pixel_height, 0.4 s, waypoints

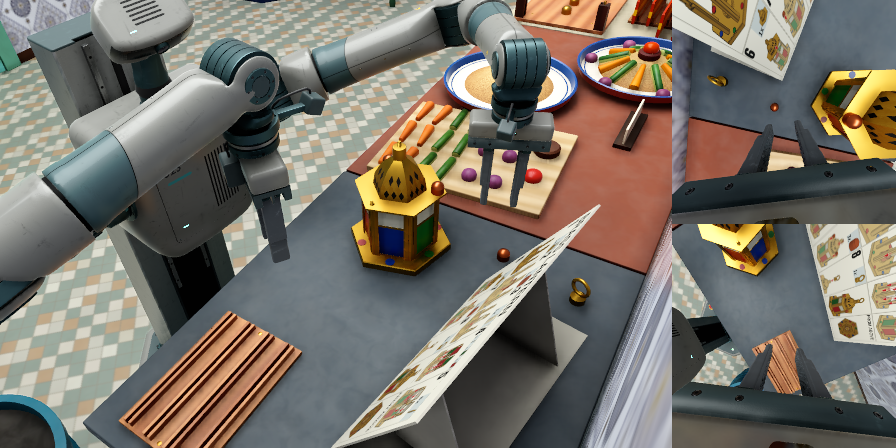R -132 554 584, 0 100 0, 35 0 -94, 42. L 240 670 786, -1 100 0, -98 -1 21, 40. Base. Camera 794, -5 67 74, 100 8 0

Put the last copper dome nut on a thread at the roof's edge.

R274240240 L505241035499499499500 B500500500
